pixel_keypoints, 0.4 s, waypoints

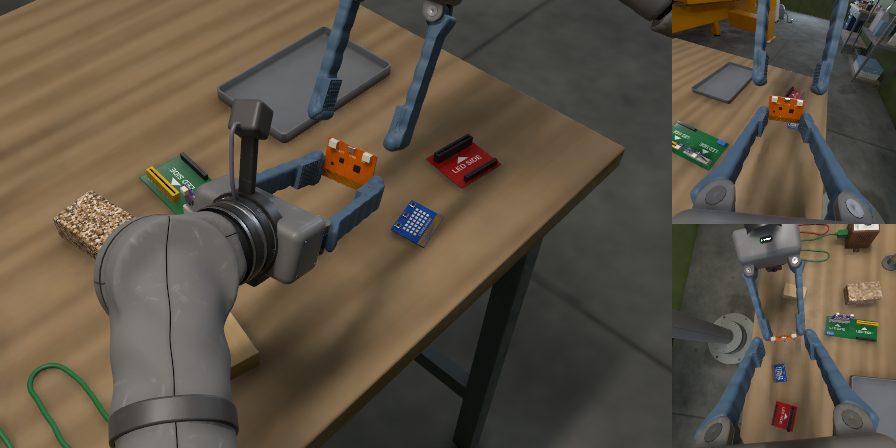R 23 -97 713, -29 91 30, -85 -39 35, 64. L 3 -38 729, 47 -30 83, 85 40 -34, 48. Camera 651, 1 -67 -75

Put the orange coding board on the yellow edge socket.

R556191510555407511477359510 L434493500529454502477420497
